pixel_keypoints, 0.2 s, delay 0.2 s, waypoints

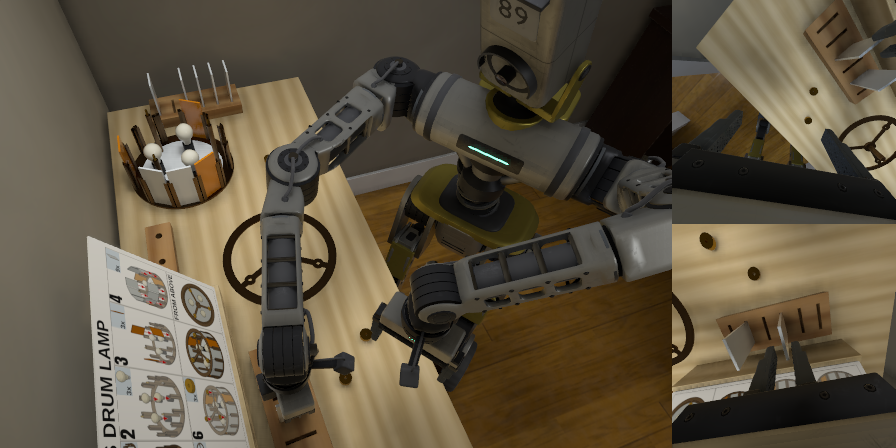R -75 287 778, -3 58 81, 35 77 -53, 22. L 118 207 746, -4 58 81, -83 -47 30, 110. Base. Camera 969, 4 -58 -81

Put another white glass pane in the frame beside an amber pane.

R452731542 B500500500
